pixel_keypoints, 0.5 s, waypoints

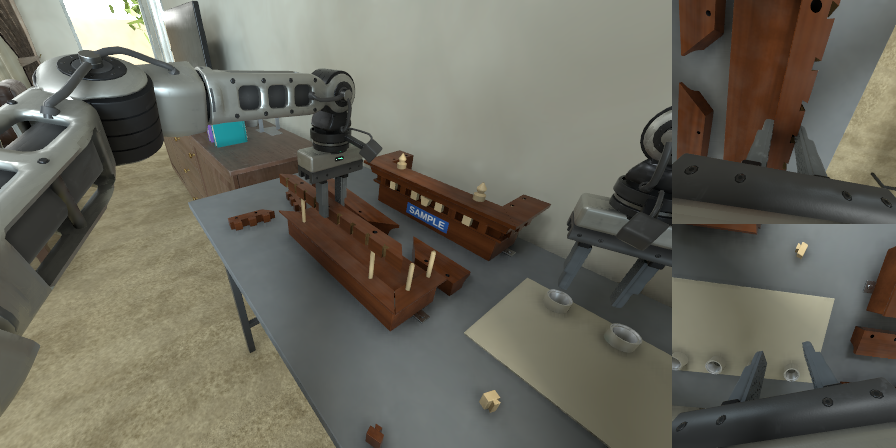R 349 87 390, 0 84 55, -83 -31 46, 48. L -8 -33 561, 0 84 54, -81 32 -50, 28. Base. Head 24 33. Camera 1247, 0 -84 -54

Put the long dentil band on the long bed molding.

R804480499785609499723578499 L494402523490490531498487506 B500500500
